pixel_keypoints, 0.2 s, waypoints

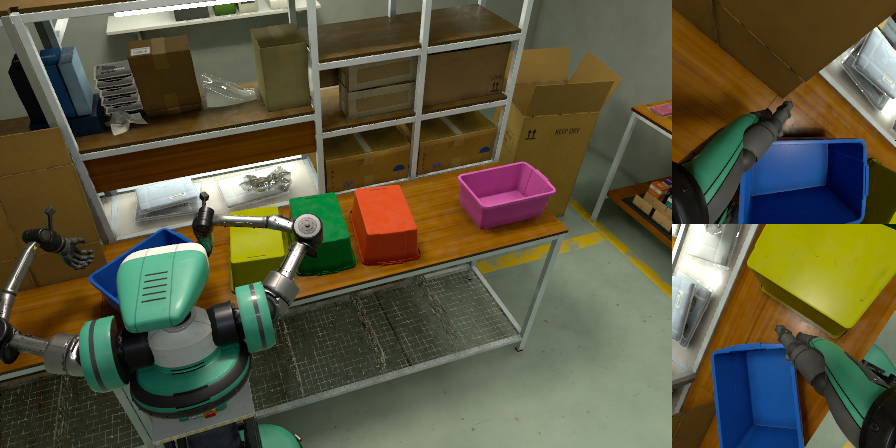R -519 64 1750, -83 31 47, 55 31 78, 0, tips 65 96 80, 23 81 105, 5 84 111, -13 78 105, -32 68 91. L -832 95 1735, 81 16 57, 59 -37 -72, 0, tips 65 -95 80, 23 -80 105, 5 -84 111, -14 -78 105, -32 -68 91. Base. Camera 1401, -3 -76 -65

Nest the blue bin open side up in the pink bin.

R379499517351517509356520510t500500500i500500500m500500500r500499501l500500500 L220543481259546488257549487t499500500i500500500m500500500r500500501l500500500 B500500500
